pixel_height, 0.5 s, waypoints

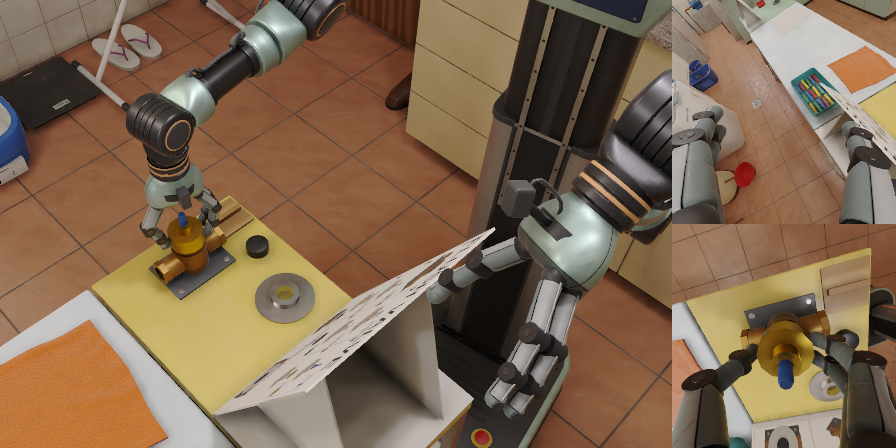R -233 945 775, 0 100 0, 84 0 55, 52, tips 0 -35 146, 12 35 147, -12 34 147. L 124 552 338, -63 66 -41, -25 34 91, 126, tips 0 75 145, 12 -74 147, -12 -74 147. Base. Camera 1036, 1 77 64, 100 -1 0

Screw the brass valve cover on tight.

R183230091500623500482t500538486i500470491m500471492 L471337485500500500500 B500500500
